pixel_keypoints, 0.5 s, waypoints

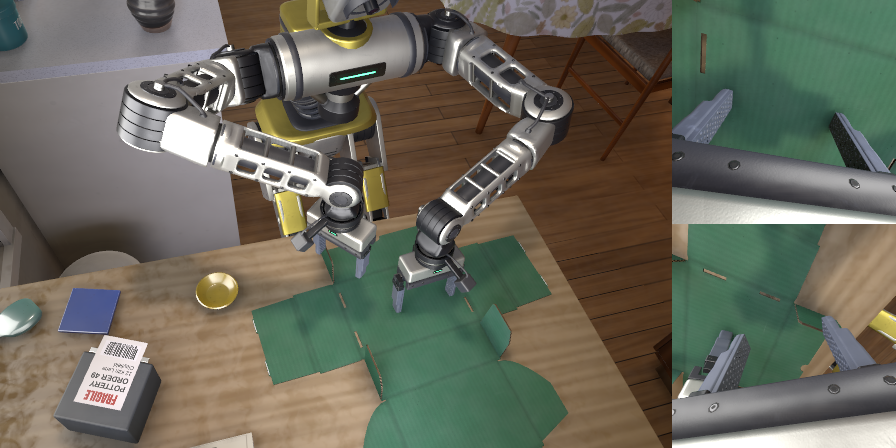R 8 62 997, -1 60 80, -82 -47 34, 78. L 172 142 1071, -1 70 72, -94 25 -25, 104. Base. Camera 952, 6 -59 -81

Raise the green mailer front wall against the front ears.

R499454539511541531481489541 L594552508557623508613598507 B500500500
